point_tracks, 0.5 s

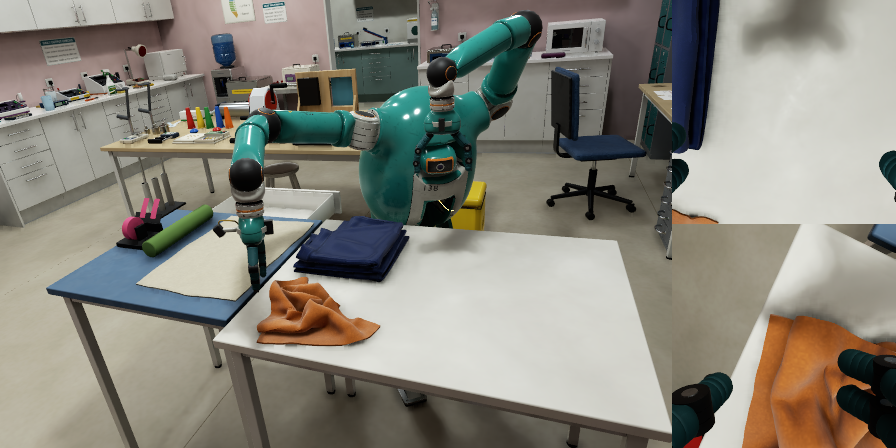R -178 121 1037, 5 96 28, -11 -28 95, 60, tips 0 -39 146, 12 39 146, -12 39 146. L 279 -151 1204, 10 91 41, 96 1 -27, 112, tips 0 65 145, 12 -64 147, -12 -64 147. Base. Camera 1476, -10 -90 -41
0: (250.8, 225.8, 1.003)
1: (255.0, 284.0, 0.999)
2: (257.0, 270.1, 1.076)
3: (0.000, -0.039, 0.146)
4: (0.012, 0.039, 0.146)
5: (-0.012, 0.039, 0.146)
10: (441.2, 119.1, 1.155)
11: (468.0, 164.4, 1.187)
12: (416.1, 165.6, 1.222)
13: (0.000, 0.065, 0.145)
14: (0.012, -0.064, 0.147)
15: (-0.012, -0.064, 0.147)
base: (0.000, 0.000, 0.000)

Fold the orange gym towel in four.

0: (248.1, 247.3, 1.007)
1: (251.7, 302.6, 1.021)
2: (260.3, 288.7, 1.078)
3: (0.000, -0.030, 0.146)
4: (0.012, 0.028, 0.147)
5: (-0.012, 0.029, 0.147)
10: (441.3, 119.2, 1.155)
11: (468.0, 164.5, 1.187)
12: (416.2, 165.7, 1.222)
14: (0.012, -0.064, 0.146)
